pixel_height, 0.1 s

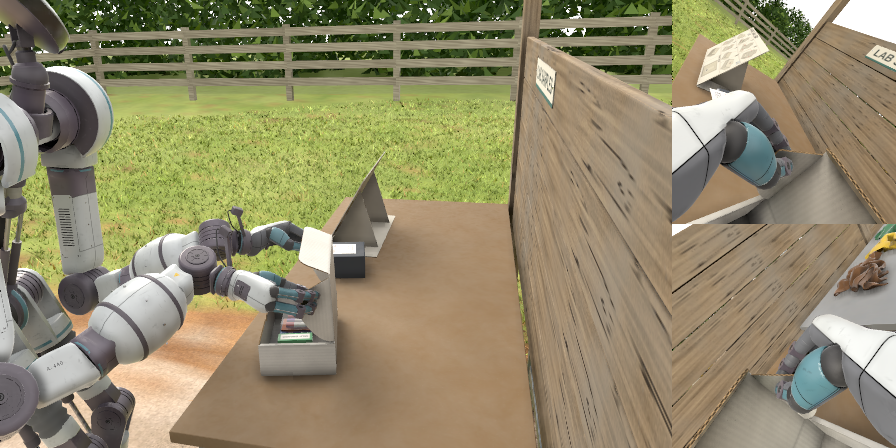R -73 556 1072, 90 32 30, 32 0 -95, 0, tips 22 49 151, 29 67 153, 6 68 152. L -75 558 1346, 91 32 -27, -29 1 -96, 0, tips 21 -49 151, 28 -66 153, 6 -68 152. Base. Camera 758, -1 34 94, 100 3 0

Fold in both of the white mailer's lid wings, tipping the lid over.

R306293199500493499500t503518493i500486495m500496498 L310250198499507500500t503481492i501516494m501504498 B500500500
